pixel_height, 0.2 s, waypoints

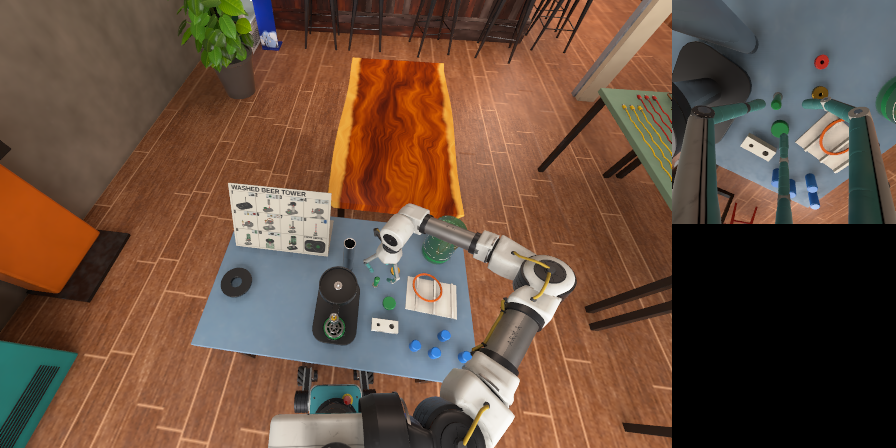R 172 982 401, 0 100 0, 100 0 -2, 64, tips 0 -39 199, 33 19 199, -33 19 199. Base. Camera 1113, 0 85 53, 100 0 0

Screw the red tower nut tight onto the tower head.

R383263089501467500501t500500500i500500500m500500500 B500500500
